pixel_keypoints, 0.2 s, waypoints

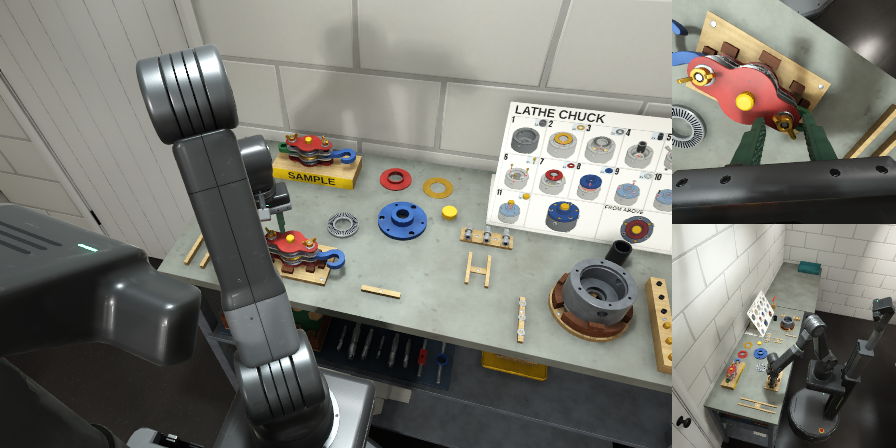R -151 15 1103, 6 66 75, -95 27 -16, 40. Base. Camera 921, -7 -66 -75

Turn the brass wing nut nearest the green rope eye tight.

R425454500444497508425520492 B501500500
